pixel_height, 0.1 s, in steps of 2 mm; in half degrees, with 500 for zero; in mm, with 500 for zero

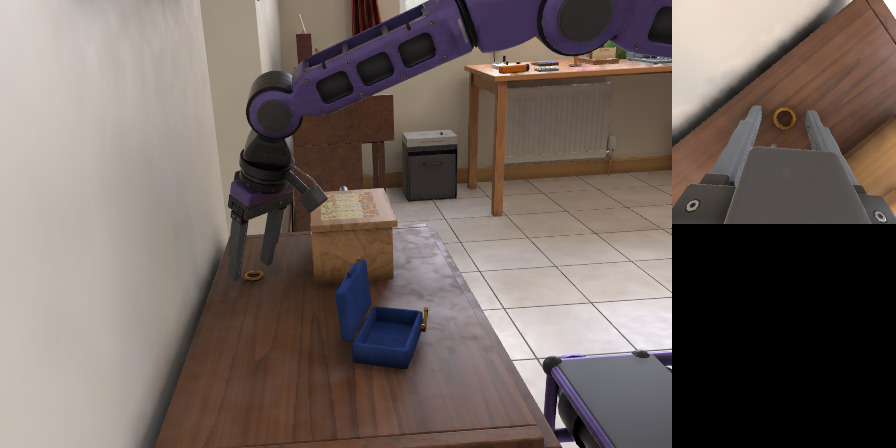R -138 332 792, -25 94 24, 66 -1 75, 50. Camera 1115, -2 33 94, 100 5 0

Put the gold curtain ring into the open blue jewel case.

R250265389
